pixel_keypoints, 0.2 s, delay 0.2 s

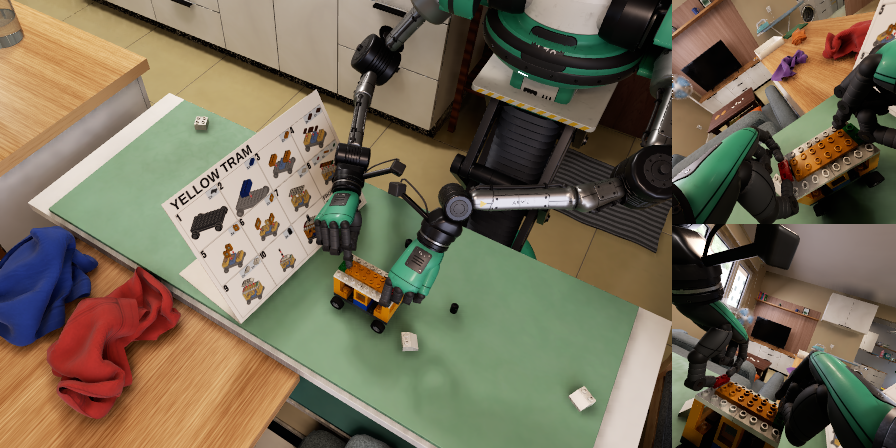R 23 72 1063, 8 98 16, -38 18 -91, 0, tips 21 44 80, 17 48 125, 6 43 74, -10 40 66, -22 39 60. L 113 133 1048, -10 57 81, 57 -64 52, 16, tips 16 -25 107, 17 -67 108, 6 -45 63, -10 -43 56, -22 -42 51. Base. Camera 1017, 0 -62 -78

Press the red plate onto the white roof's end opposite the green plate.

R506463500t500500500i500501500m500500500r500500500l500500500 L570552503559595499554606506t501490496i502510495m500500500r500501500l501500500 B500500500
